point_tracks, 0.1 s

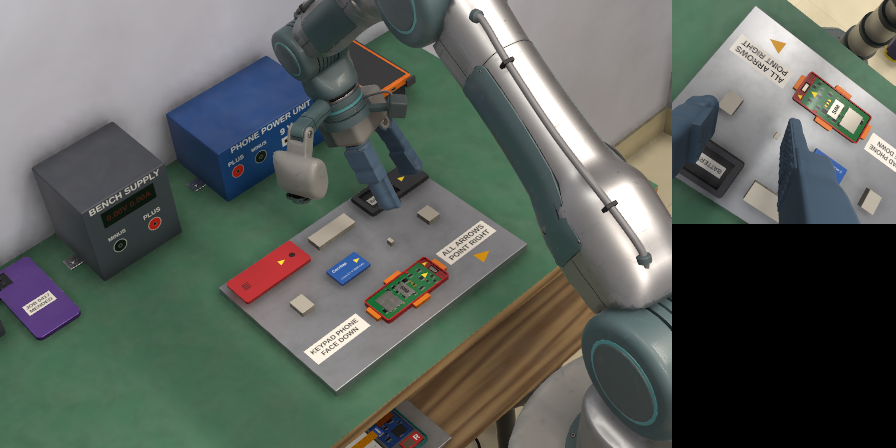R 74 -36 1534, 43 78 45, -49 62 -61, 57. Camera 1173, -9 -70 -71
0: (351.8, 125.1, 1.480)
1: (401.3, 180.3, 1.558)
2: (375.8, 214.3, 1.511)

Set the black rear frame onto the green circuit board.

0: (344.4, 120.1, 1.480)
1: (397.1, 165.6, 1.565)
2: (386.2, 202.2, 1.512)
